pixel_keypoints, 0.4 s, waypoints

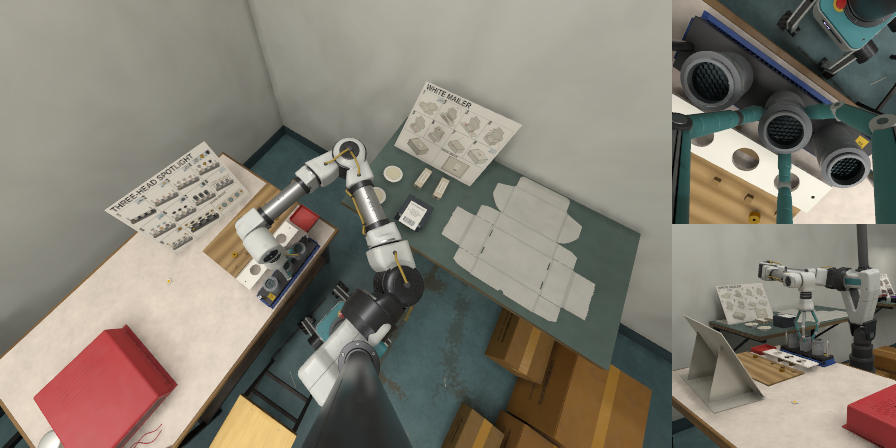R -201 165 887, 0 36 93, -51 81 -31, 49, tips 0 -30 198, 27 16 199, -26 16 199. Base. Camera 987, 0 -36 -93

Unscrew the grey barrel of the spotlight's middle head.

R441551499446552496452570501t500522494i472483490m528482490
